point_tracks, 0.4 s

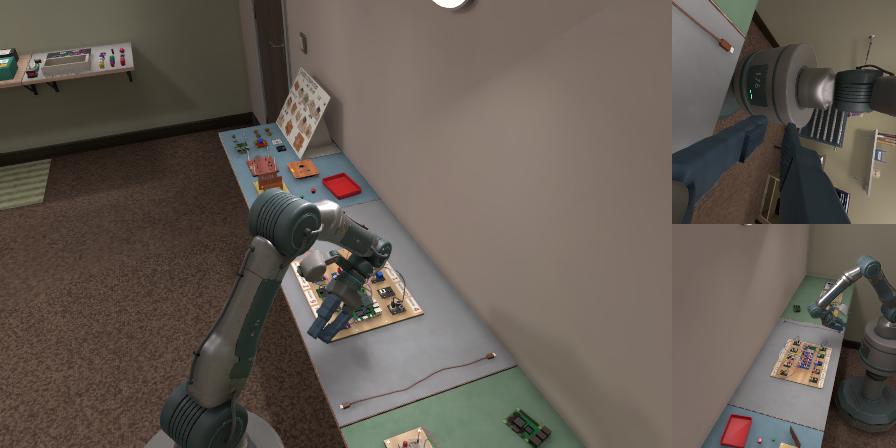R -50 263 1214, -56 80 -19, -57 -55 -61, 21. Base. Camera 1063, -3 -81 -58
0: (342.3, 290.7, 1.237)
1: (319.5, 335.6, 1.227)
2: (309.2, 328.5, 1.202)
base: (0.000, 0.000, 0.000)

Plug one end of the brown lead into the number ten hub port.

0: (354.9, 307.9, 1.225)
1: (328.3, 351.7, 1.208)
2: (316.7, 341.4, 1.193)
